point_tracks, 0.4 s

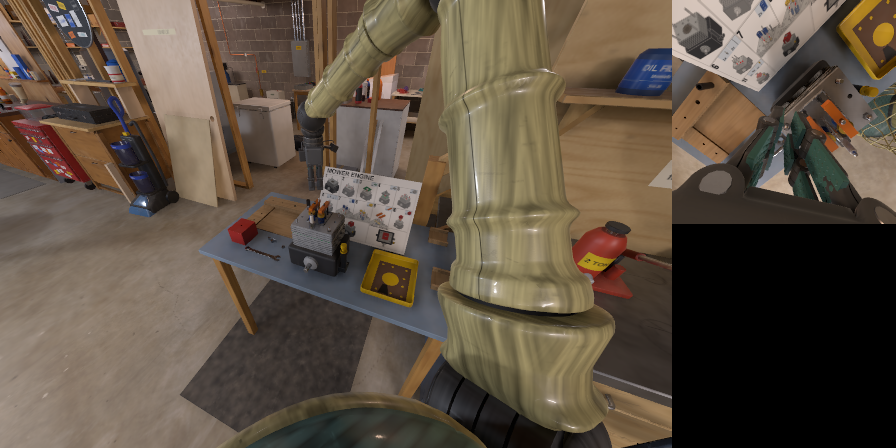R -74 -145 815, -1 78 62, 12 62 -78, 12. Base. Head -32 38. Camera 682, 0 -79 -62
0: (312.9, 150.8, 0.740)
1: (314.6, 181.1, 0.827)
2: (315.0, 185.3, 0.802)
base: (0.000, 0.000, 0.000)
head: (-0.560, 0.663)

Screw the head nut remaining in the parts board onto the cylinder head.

0: (338.4, 156.6, 0.702)
1: (337.0, 188.9, 0.783)
2: (338.8, 191.7, 0.768)
head: (-0.557, 0.662)
